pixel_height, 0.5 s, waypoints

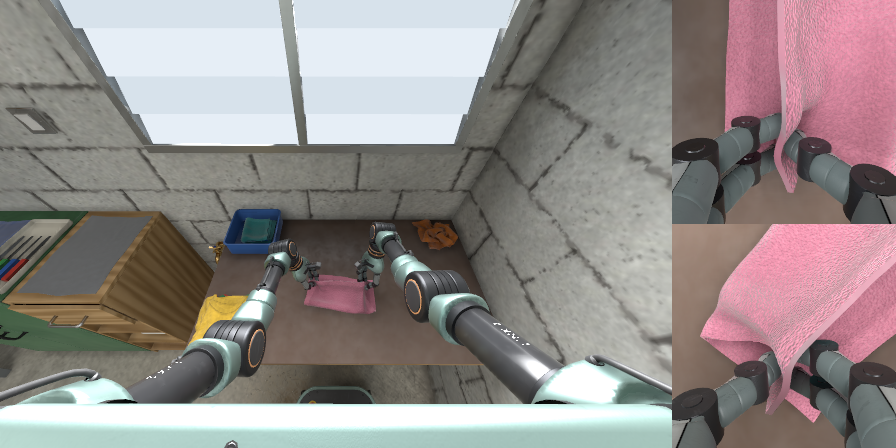R 113 799 367, -17 92 -34, -58 19 79, 0, tips 0 -8 147, 12 8 148, -12 8 148. L -88 823 389, 34 94 0, -10 4 -99, 0, tips 0 6 146, 12 -5 147, -12 -5 147. Base. Head 0 50. Camera 858, 0 77 64, 100 0 0

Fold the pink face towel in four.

R365283057500500500501t500536476i500470483m500470483 L312281035501500499501t500466477i500526485m500526484 B500500500 E500500
